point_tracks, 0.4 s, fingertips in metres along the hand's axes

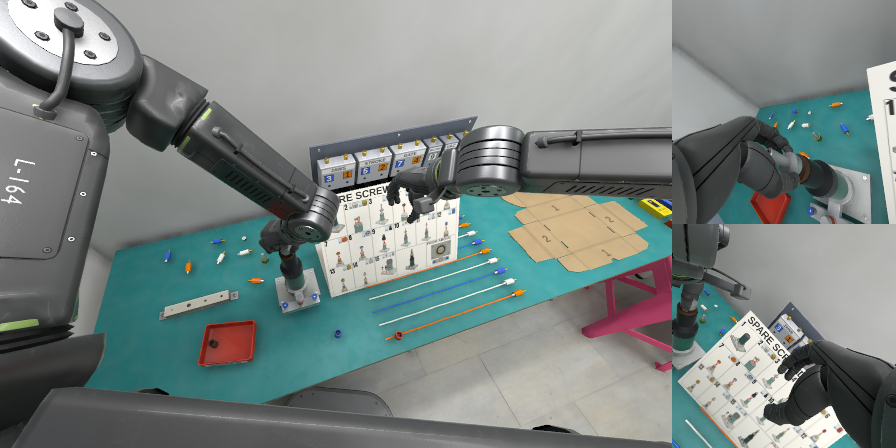R 131 -29 490, 0 61 79, -44 -71 55, 40, tips 12 13 105, 20 66 105, 5 65 105, -8 34 56, -18 33 50. L -114 53 563, 1 61 79, 91 32 -27, 21, tips 12 -22 104, 20 -56 105, 5 -56 105, -9 -36 47, -18 -35 43. Base. Head 4 52. Camera 700, 0 -61 -79
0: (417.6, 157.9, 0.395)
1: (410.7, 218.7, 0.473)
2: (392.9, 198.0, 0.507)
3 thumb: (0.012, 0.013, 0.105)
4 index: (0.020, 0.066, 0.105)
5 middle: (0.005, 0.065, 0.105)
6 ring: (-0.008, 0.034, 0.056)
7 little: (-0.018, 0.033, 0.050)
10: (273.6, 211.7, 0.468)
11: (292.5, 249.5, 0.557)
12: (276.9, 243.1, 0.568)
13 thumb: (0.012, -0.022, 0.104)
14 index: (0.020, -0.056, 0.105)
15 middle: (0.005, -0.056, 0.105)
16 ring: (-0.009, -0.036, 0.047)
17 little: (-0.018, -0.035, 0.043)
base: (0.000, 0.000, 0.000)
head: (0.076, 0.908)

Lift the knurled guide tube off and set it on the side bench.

0: (417.6, 157.9, 0.395)
1: (410.6, 218.7, 0.473)
2: (392.9, 198.0, 0.506)
5 middle: (0.005, 0.066, 0.105)
6 ring: (-0.008, 0.034, 0.055)
10: (274.3, 210.0, 0.466)
11: (289.8, 246.8, 0.558)
12: (279.5, 243.0, 0.564)
13 thumb: (0.014, -0.029, 0.103)
14 index: (0.019, -0.052, 0.104)
15 middle: (0.005, -0.052, 0.104)
16 ring: (-0.009, -0.035, 0.047)
head: (0.077, 0.907)
